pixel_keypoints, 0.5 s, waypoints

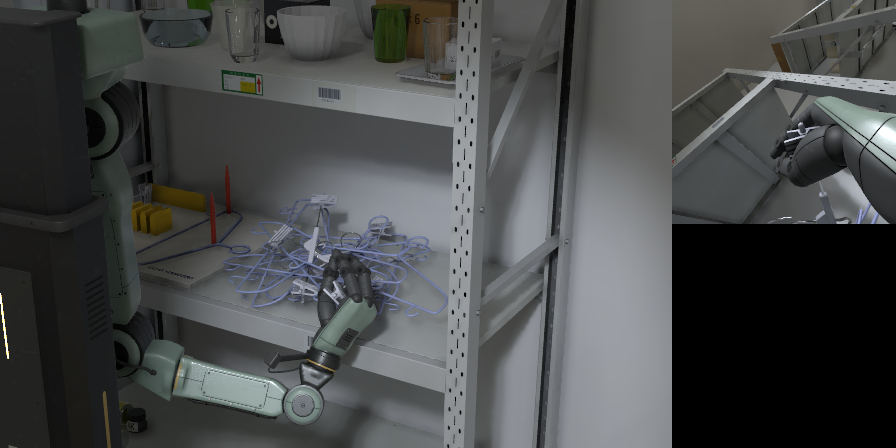R 4 68 1921, -12 -87 47, 81 -36 -46, 0, tips 19 50 147, 31 62 150, 7 62 150, -14 49 72. Base. Camera 901, -1 -94 -35

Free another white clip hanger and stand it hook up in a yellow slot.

R531602497508521498517514500t500501501i499499500m500499500r500500501 B500500500
